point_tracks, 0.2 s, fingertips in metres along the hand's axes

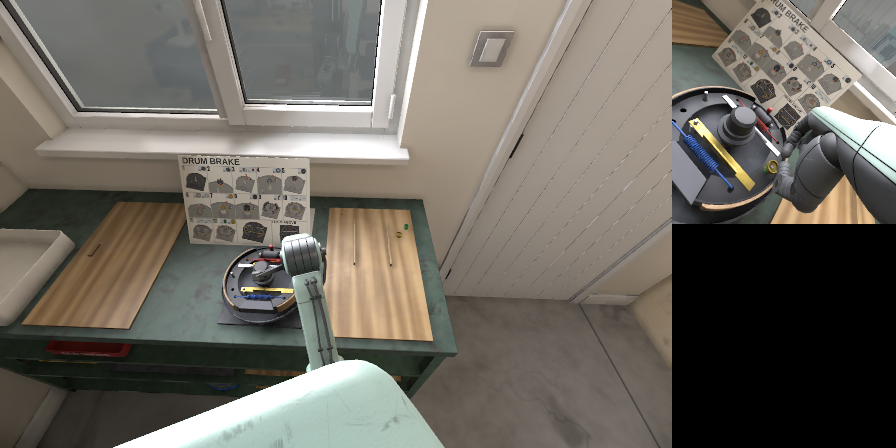R -110 130 817, 0 67 75, -20 -73 65, 0, tips 22 42 128, 25 69 131, 8 53 76, -14 51 67. Base. Head 70 48. Camera 804, 0 -67 -74
0: (290.9, 242.9, 0.728)
1: (296.2, 272.1, 0.810)
2: (295.4, 266.2, 0.824)
3 thumb: (0.022, 0.042, 0.128)
4 index: (0.025, 0.069, 0.131)
5 middle: (0.008, 0.053, 0.076)
6 ring: (-0.014, 0.051, 0.067)
base: (0.000, 0.000, 0.000)
head: (1.222, 0.837)

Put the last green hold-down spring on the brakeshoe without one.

0: (301.7, 233.3, 0.729)
1: (306.2, 265.9, 0.806)
2: (304.7, 255.5, 0.830)
3 thumb: (0.022, 0.032, 0.130)
4 index: (0.024, 0.081, 0.131)
5 middle: (0.008, 0.052, 0.085)
6 ring: (-0.014, 0.049, 0.079)
